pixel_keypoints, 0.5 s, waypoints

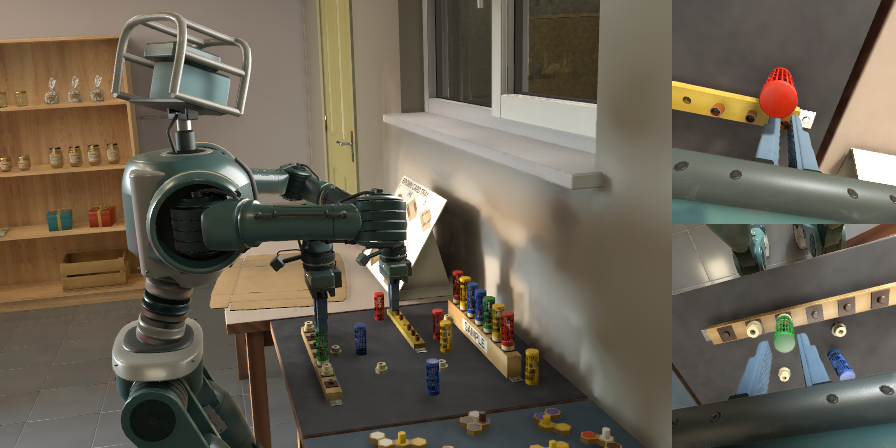R -31 205 1562, 4 97 23, -18 -22 96, 30. L 147 205 1899, 4 97 23, -17 -22 96, 10. Base. Camera 670, -5 -97 -23

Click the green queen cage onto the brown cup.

R483561499486647505484639494 L555551500555617498558621502 B500500500
